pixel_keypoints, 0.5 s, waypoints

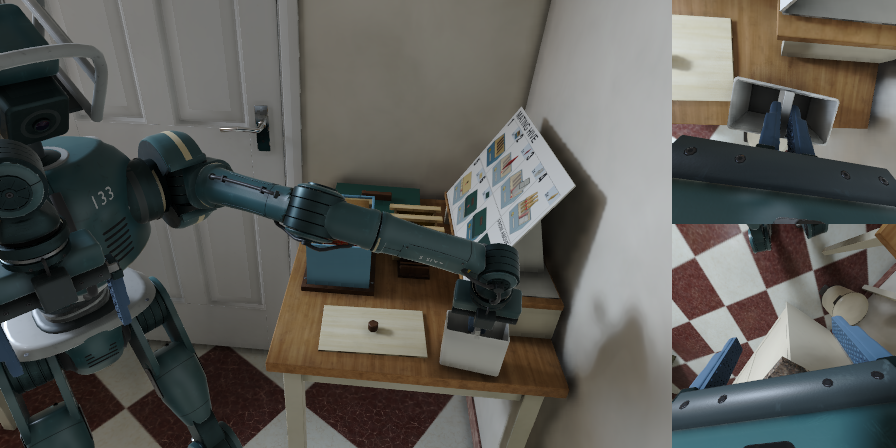R -310 132 557, -1 84 55, 75 -35 56, 110. L 272 195 911, 8 61 79, 96 15 -21, 10. Base. Camera 762, 1 -84 -54

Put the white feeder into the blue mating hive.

R203544500 L657492414651555424637552423 B500500500
